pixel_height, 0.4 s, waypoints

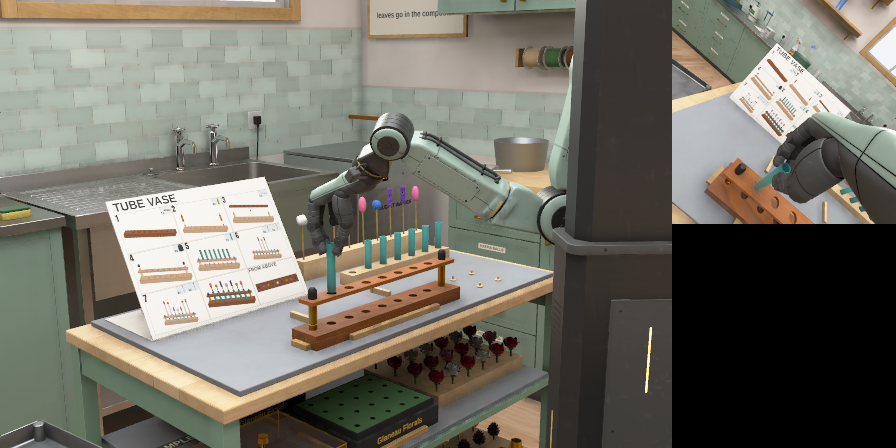R -15 390 1549, -3 100 7, -76 -7 64, 8, tips 19 42 148, 31 69 150, 8 71 150, -14 51 67. Base. Camera 592, 0 22 98, 100 1 0

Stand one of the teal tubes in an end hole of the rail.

R331251190500500499492t502509498i499496499m500496498r500500500 B500500500
